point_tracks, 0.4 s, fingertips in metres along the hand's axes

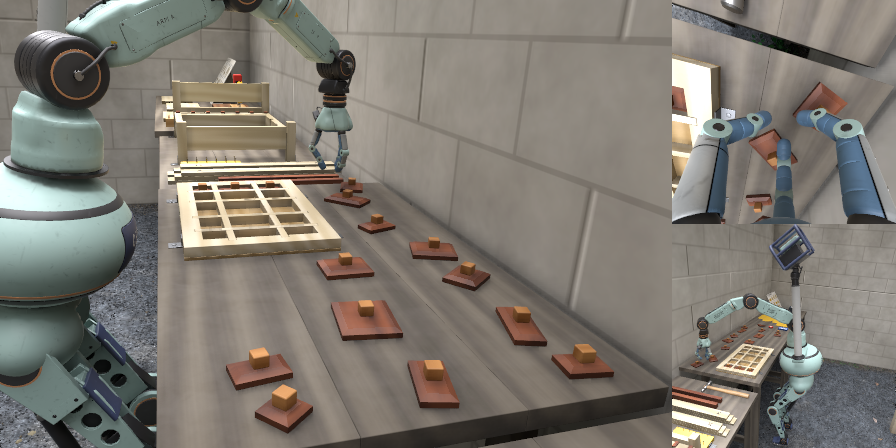R -8 -155 1466, -3 95 31, 100 2 4, 35, tips 0 -25 147, 22 13 147, -22 13 146. Base. Camera 388, 4 -95 -32
0: (333.3, 117.2, 1.429)
1: (321.3, 163.3, 1.465)
2: (342.3, 163.9, 1.467)
3 thumb: (0.000, -0.025, 0.147)
4 index: (0.022, 0.013, 0.147)
5 middle: (-0.022, 0.013, 0.146)
base: (0.000, 0.000, 0.000)

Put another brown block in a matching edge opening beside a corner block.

0: (352.8, 117.3, 1.451)
1: (340.2, 162.5, 1.490)
2: (360.8, 163.5, 1.488)
4 index: (0.023, 0.013, 0.147)
